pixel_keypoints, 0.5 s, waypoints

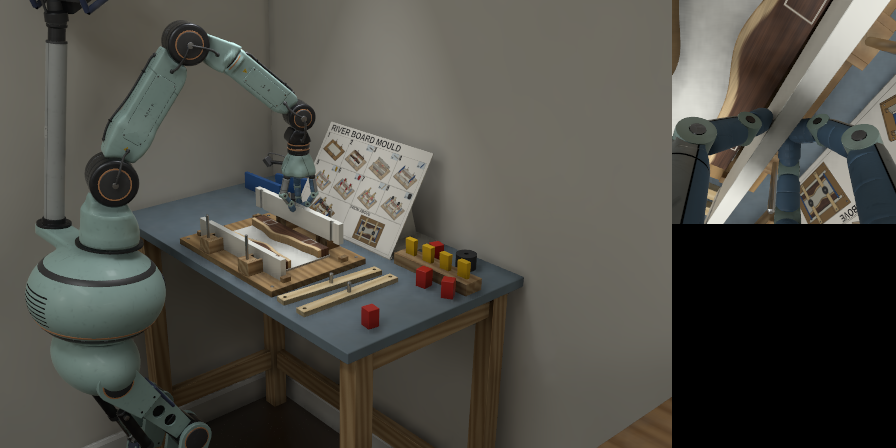R -102 -49 2312, -2 93 36, 77 -22 60, 9, tips 0 -18 145, 5 8 141, -6 8 141. Base. Camera 931, 0 -93 -37

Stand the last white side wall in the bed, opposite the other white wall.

R463414502456479501468475503t500526485i480484483m519484483 B500500500
